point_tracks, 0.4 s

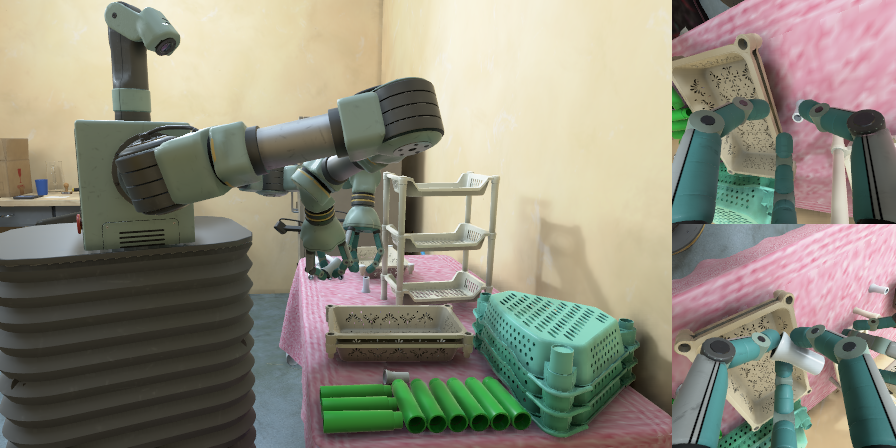R -19 104 1040, 8 78 62, 67 -50 55, 14, tips 0 -13 146, 14 7 146, -15 8 146. L 58 107 1175, -6 99 -12, -31 9 95, 32, tips 0 24 146, 21 -12 146, -21 -12 147. Base. Camera 459, 1 -98 -17
0: (320.9, 227.7, 0.966)
1: (320.8, 274.5, 1.031)
2: (331.4, 265.8, 1.050)
3: (0.000, -0.013, 0.146)
4: (0.014, 0.007, 0.146)
5: (-0.015, 0.008, 0.146)
10: (361.1, 218.1, 1.190)
11: (354.8, 266.0, 1.200)
12: (362.3, 265.8, 1.151)
13: (0.000, 0.024, 0.146)
14: (0.021, -0.012, 0.146)
15: (-0.021, -0.012, 0.147)
base: (0.000, 0.000, 0.000)

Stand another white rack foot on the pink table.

0: (317.6, 215.1, 1.026)
1: (326.0, 250.3, 1.114)
2: (327.8, 243.4, 1.125)
3: (0.000, -0.007, 0.143)
4: (0.004, 0.002, 0.141)
5: (-0.003, 0.004, 0.140)
10: (346.7, 185.3, 1.231)
11: (333.1, 228.4, 1.194)
12: (346.5, 222.7, 1.156)
13: (0.000, 0.025, 0.146)
15: (-0.022, -0.012, 0.147)
